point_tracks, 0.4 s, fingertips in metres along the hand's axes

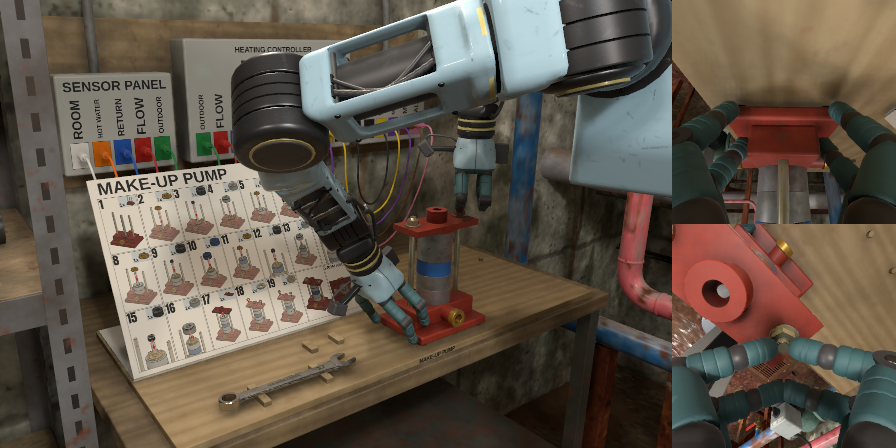R 225 -13 996, 0 96 28, 17 -28 95, 7, tips 19 -12 108, 19 11 109, -19 4 106, -19 -5 106. L 104 154 973, 44 71 54, -59 -23 78, 73, tips 19 45 131, 19 -45 131, -19 -38 132, -19 37 133. Base. Camera 464, 0 -96 -28
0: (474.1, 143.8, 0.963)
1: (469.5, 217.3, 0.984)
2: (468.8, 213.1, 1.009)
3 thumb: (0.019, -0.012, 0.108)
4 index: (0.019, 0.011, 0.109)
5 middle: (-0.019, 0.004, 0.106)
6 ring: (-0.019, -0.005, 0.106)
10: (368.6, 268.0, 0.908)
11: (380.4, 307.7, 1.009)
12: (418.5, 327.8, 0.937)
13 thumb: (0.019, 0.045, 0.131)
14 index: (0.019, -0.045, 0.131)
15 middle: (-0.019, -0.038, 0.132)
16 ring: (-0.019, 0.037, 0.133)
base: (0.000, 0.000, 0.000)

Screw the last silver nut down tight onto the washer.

0: (473.5, 145.2, 0.958)
1: (467.3, 218.4, 0.983)
2: (470.6, 215.5, 1.000)
3 thumb: (0.019, 0.004, 0.094)
4 index: (0.019, -0.012, 0.085)
5 middle: (-0.019, -0.014, 0.086)
6 ring: (-0.019, 0.014, 0.086)
10: (368.8, 268.1, 0.908)
11: (380.5, 307.9, 1.010)
12: (418.7, 328.0, 0.937)
15 middle: (-0.019, -0.019, 0.130)
16 ring: (-0.019, 0.018, 0.130)
